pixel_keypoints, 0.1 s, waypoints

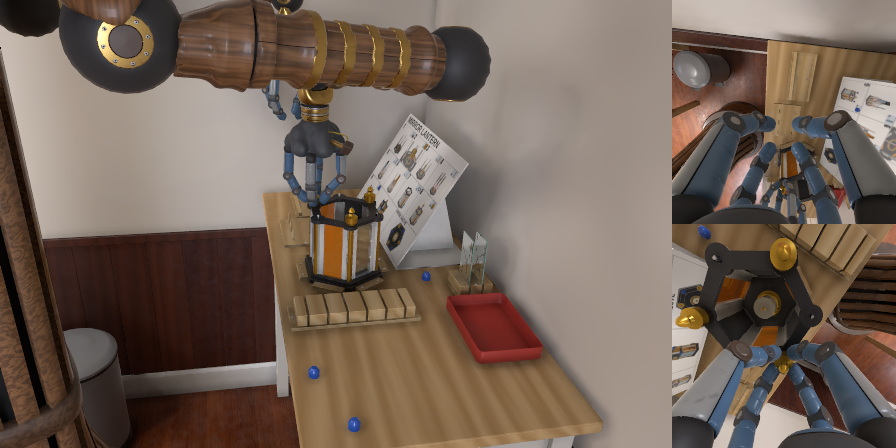R -49 -65 1295, -3 90 44, -99 -7 8, 20, tips 0 -19 179, 19 0 178, -1 20 178, -20 -1 178. L -124 -296 1492, -2 90 44, 49 -37 79, 39, tips 0 29 179, 29 0 179, 0 -29 179, -29 0 178. Camera 694, 3 -90 -44

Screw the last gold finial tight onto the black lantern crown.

R478380500481458495473453504t500513493i481499489m502481490r518500490 L452261500457327498447334502t500500500i500500500m499500500r499500500
